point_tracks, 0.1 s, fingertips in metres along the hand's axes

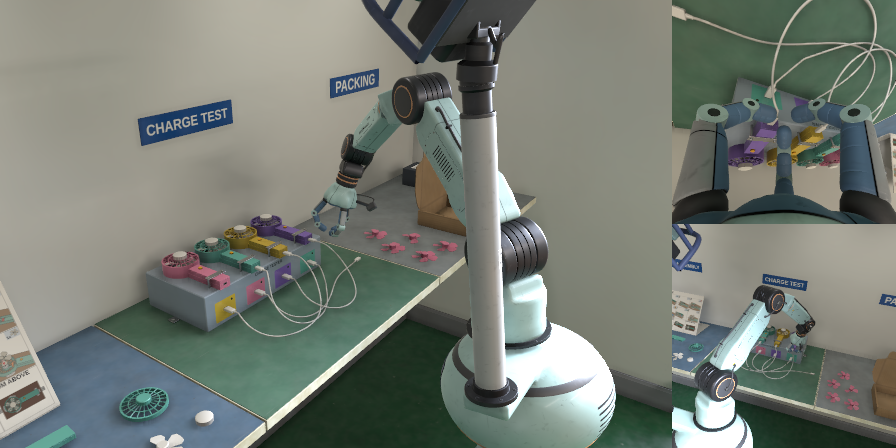R -20 25 1634, -31 90 30, -59 6 -80, 19, tips 0 -18 133, 15 9 133, -15 9 133. Base. Camera 796, -1 -92 -38
0: (341.2, 193.1, 1.599)
1: (332.0, 231.5, 1.650)
2: (323.8, 232.5, 1.619)
3 thumb: (0.000, -0.018, 0.133)
4 index: (0.015, 0.009, 0.133)
5 middle: (-0.015, 0.009, 0.133)
base: (0.000, 0.000, 0.000)

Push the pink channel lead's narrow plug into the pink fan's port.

0: (345.8, 191.9, 1.592)
1: (338.9, 229.9, 1.649)
2: (328.1, 230.1, 1.624)
4 index: (0.016, 0.009, 0.132)
5 middle: (-0.015, 0.009, 0.132)
